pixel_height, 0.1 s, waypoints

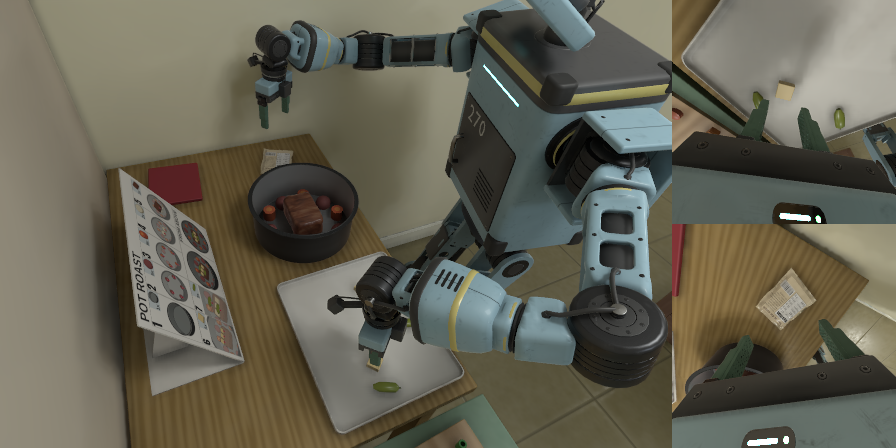R -125 631 1016, 0 100 0, 48 0 88, 92. L 148 734 360, 13 99 -6, 41 0 91, 42. Base. Camera 808, 6 72 69, 100 -8 0

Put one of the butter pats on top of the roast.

R274115178500499500500 L375357031500500500494 B500500500
